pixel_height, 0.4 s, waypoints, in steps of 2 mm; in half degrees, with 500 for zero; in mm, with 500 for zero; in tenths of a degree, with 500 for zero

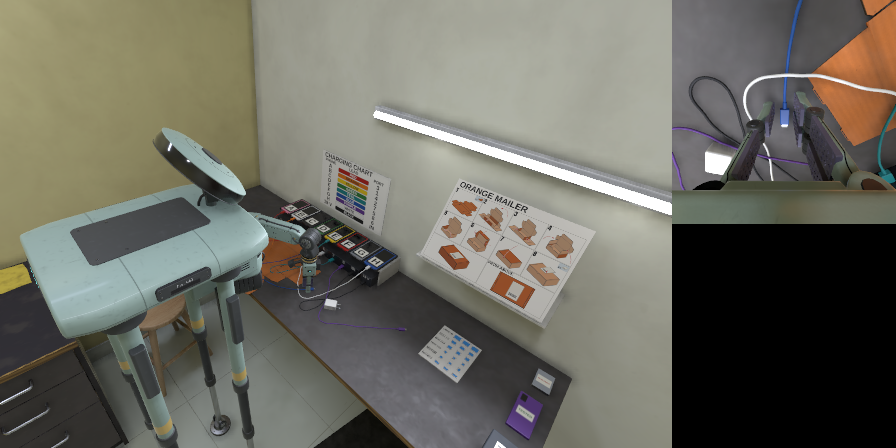R -42 1026 1078, 0 100 0, -12 0 99, 24. Base. Camera 1808, 4 55 84, 100 -8 0

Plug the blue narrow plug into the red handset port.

R307286389500501500476 B500500500
